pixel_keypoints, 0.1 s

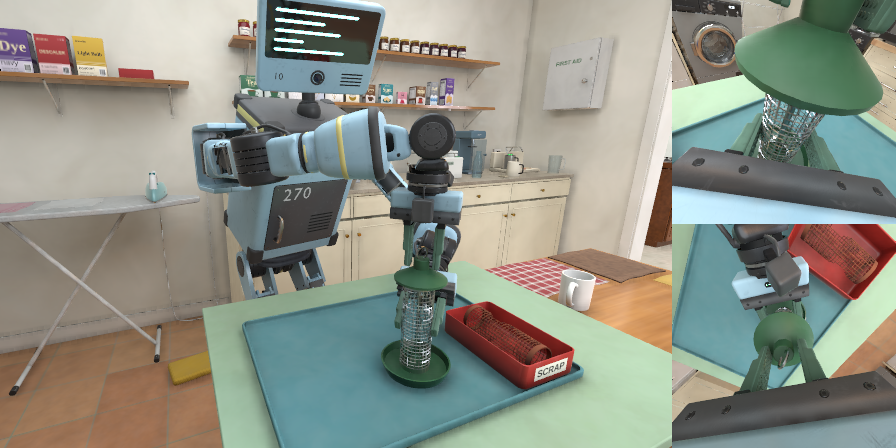R 150 62 615, -1 97 25, 92 10 -37, 37. L 146 182 644, -37 61 -70, -92 -10 39, 54. Base. Camera 439, 0 -97 -25

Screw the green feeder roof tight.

R589450498568552478600551521 L591580501562645500597656505 B500500500
